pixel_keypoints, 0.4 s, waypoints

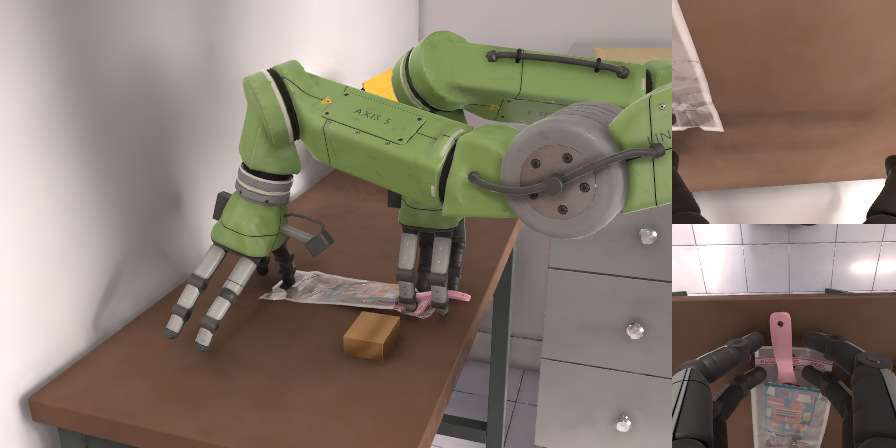R 113 81 847, 3 94 35, -36 34 -87, 34, tips 18 -25 147, 18 25 146, -18 25 147, -18 -25 147. L -118 102 837, -25 90 37, -37 26 -89, 126, tips 18 101 127, 18 -103 128, -18 -101 129, -18 100 130. Base. Camera 1175, -3 -94 -35

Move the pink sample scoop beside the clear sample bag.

R613435488612570489596597486i500500500m500500500r500500500 L418491500364668500427599500t500501499i500499500m500499499r500502498 B500500500
